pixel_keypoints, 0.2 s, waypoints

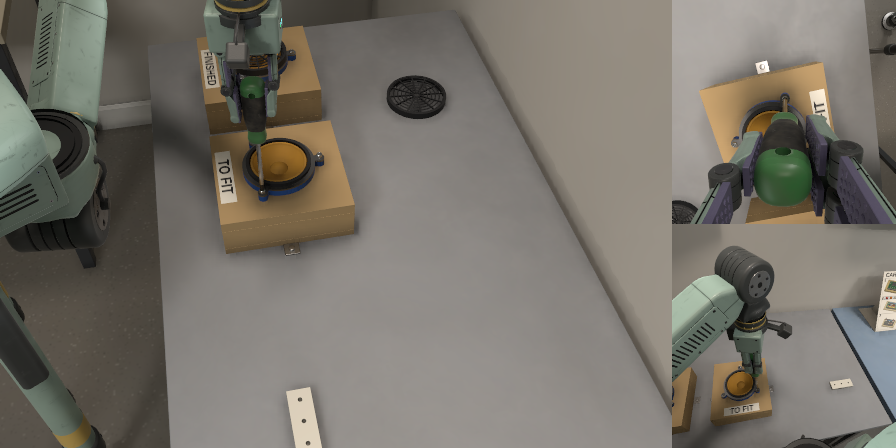R -107 -159 934, 0 64 77, -100 -2 2, 31. Base. Camera 873, 0 -64 -77

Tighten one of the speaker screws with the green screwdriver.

R408199500429325494406310507 B500500500
